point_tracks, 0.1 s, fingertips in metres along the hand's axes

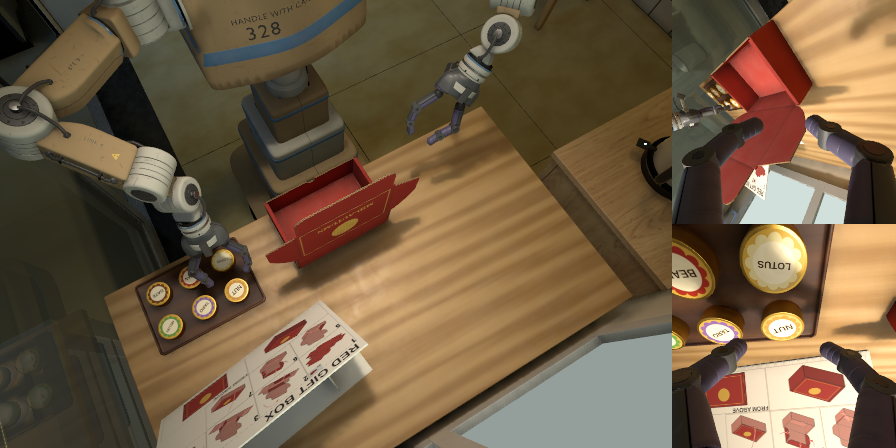R -238 110 952, 22 70 68, 92 -38 8, 68, tips 0 -43 146, 0 42 147. L 185 -193 928, -51 66 55, 85 30 42, 39, tips 0 28 146, 0 -27 146. Base. Camera 1808, -1 -35 -94
0: (202.7, 236.4, 0.870)
1: (207.4, 281.1, 0.949)
2: (245.2, 265.6, 0.956)
3 thumb: (0.000, -0.043, 0.146)
4 index: (0.000, 0.042, 0.147)
10: (458.9, 85.8, 0.861)
11: (431.8, 137.9, 0.940)
12: (410.7, 127.1, 0.915)
13 thumb: (0.000, 0.028, 0.146)
14 index: (0.000, -0.027, 0.146)
base: (0.000, 0.000, 0.000)

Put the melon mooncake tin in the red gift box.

0: (178.2, 255.3, 0.864)
1: (182.7, 298.0, 0.943)
2: (221.9, 286.0, 0.946)
10: (459.0, 85.7, 0.861)
11: (431.8, 137.8, 0.940)
12: (410.8, 127.1, 0.915)
